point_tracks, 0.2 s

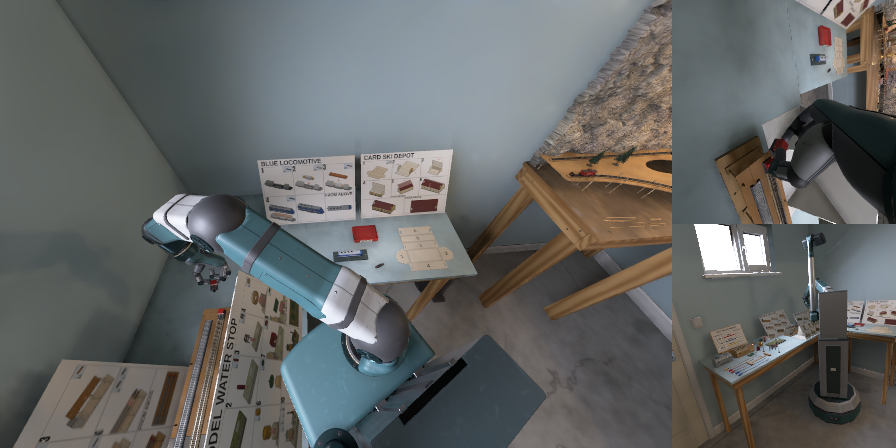R -395 196 742, -9 94 34, 88 -8 46, 6, tips 18 31 107, 18 60 108, 7 45 63. Base. Camera 858, 0 -62 -78
0: (210.1, 250.2, 0.702)
1: (208.9, 284.1, 0.736)
2: (217.9, 282.5, 0.748)
3: (0.018, 0.031, 0.107)
4: (0.018, 0.060, 0.108)
5: (0.007, 0.045, 0.063)
base: (0.000, 0.000, 0.000)

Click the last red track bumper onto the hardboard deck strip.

0: (203.7, 256.7, 0.687)
1: (207.0, 289.4, 0.731)
2: (213.9, 288.2, 0.737)
3: (0.017, 0.034, 0.106)
4: (0.019, 0.053, 0.104)
